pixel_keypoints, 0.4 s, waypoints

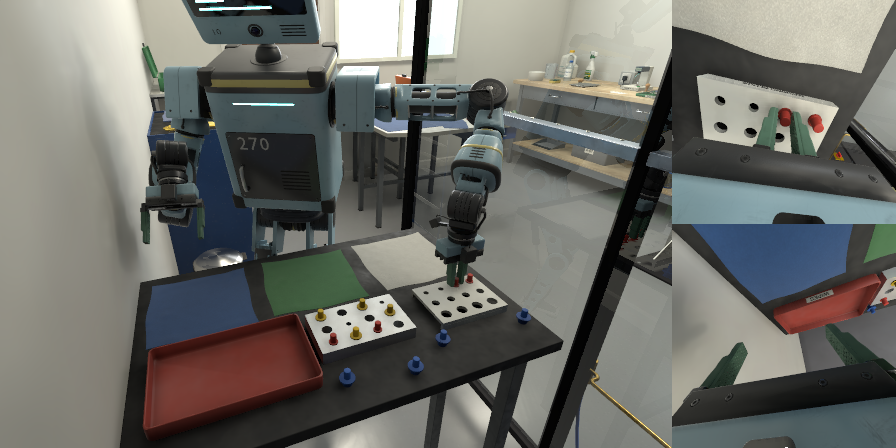R -380 28 918, 12 96 -25, 98 -9 15, 110. L 309 144 1014, 3 89 45, 93 -18 31, 18. Base. Camera 629, -2 -89 -45

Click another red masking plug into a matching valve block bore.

R337445501309520500367513500 L623521500622580499613583501 B500500500
